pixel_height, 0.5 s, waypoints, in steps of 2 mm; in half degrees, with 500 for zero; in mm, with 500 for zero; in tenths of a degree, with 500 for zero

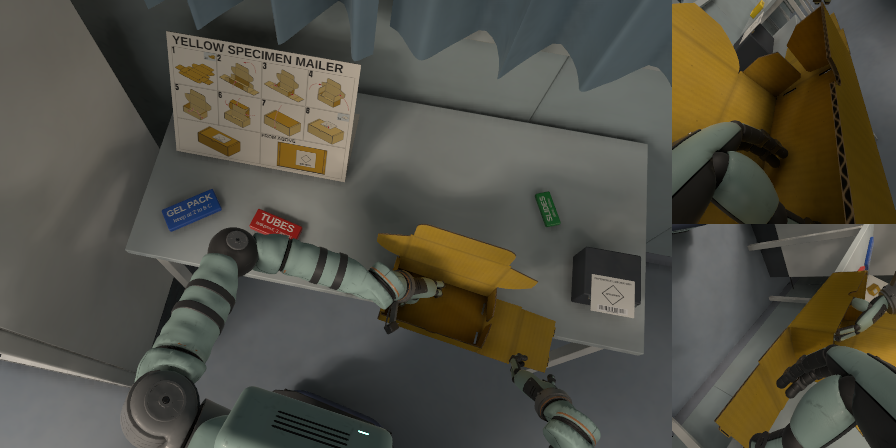R 411 1210 132, 50 74 45, -81 22 54, 47, tips 12 9 104, 18 69 105, 3 69 106. L 187 1256 294, 1 100 1, -96 1 -28, 66, tips 13 0 104, 18 -79 105, 4 -78 105. Base. Camera 2070, 0 94 35, 100 0 0

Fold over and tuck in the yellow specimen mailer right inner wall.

R535369430500500500501t500500500i500500500m500500500 L422284405499500501502t499499501i500501500m499495501 B500500500
